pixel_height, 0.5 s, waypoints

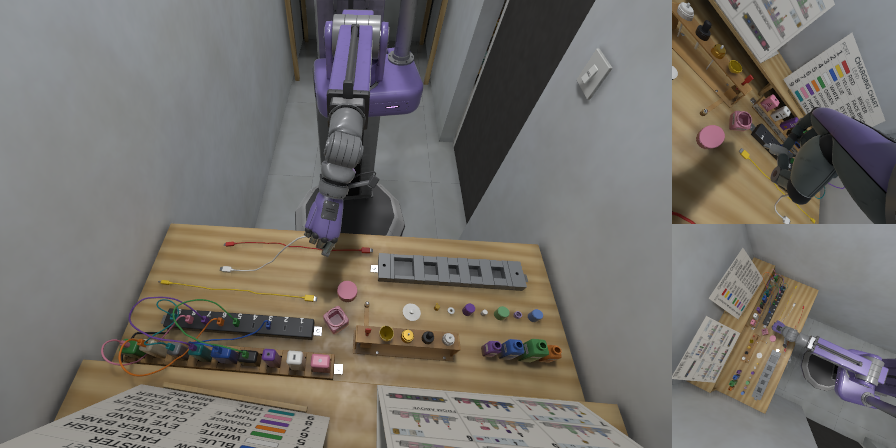R -44 678 392, -27 96 2, -9 0 -100, 0, tips 18 36 104, 19 58 104, 7 32 70, -7 29 64, -17 31 56. Base. Camera 891, -2 83 55, 100 2 0

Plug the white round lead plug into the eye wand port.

R322219298506500560500t501509494i502491495m500500500r500500500l501500501
